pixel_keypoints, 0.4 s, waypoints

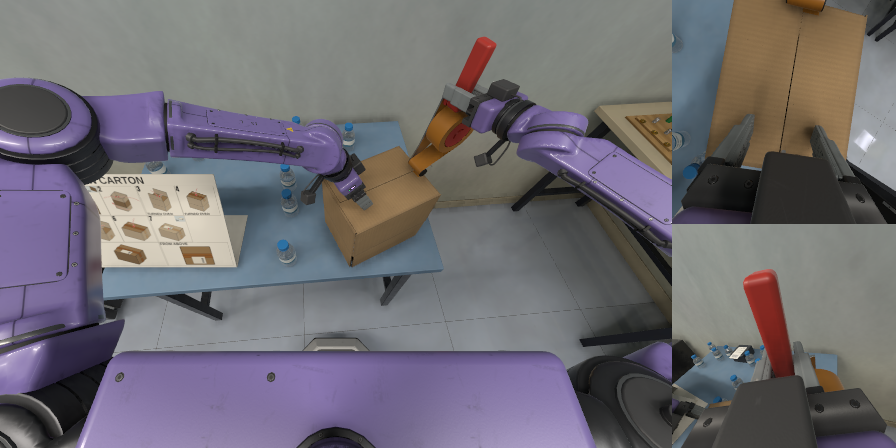R 251 -280 530, -46 -68 56, 89 -37 27, 26. L 53 -82 636, 40 27 88, 46 77 -44, 79. Base. Head 0 60. Camera 757, 0 -50 -87

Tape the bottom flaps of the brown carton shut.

R635358476585321490598311472 L502419510530475506510431511 B500500500
